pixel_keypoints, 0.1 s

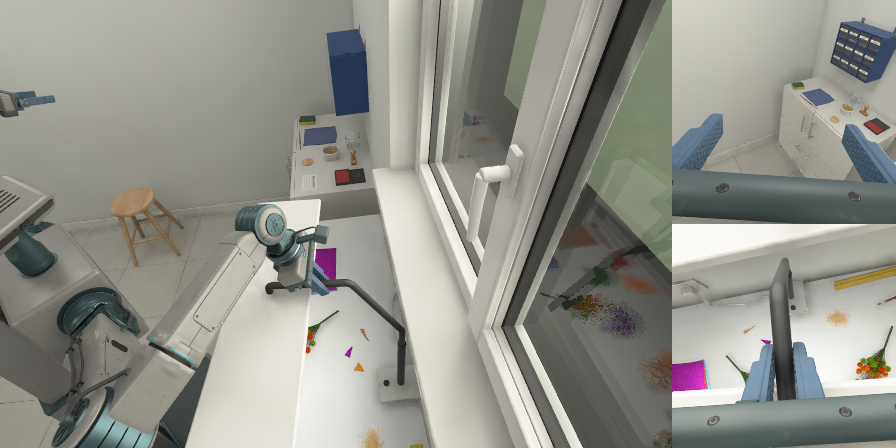R -27 129 763, 50 61 61, -3 72 -69, 16. L -943 -405 1158, 51 -39 77, 86 27 -43, 110. Camera 1849, -11 -73 -68

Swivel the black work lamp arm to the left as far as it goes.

R458529519489569515487581532 L161317502217313502197306502
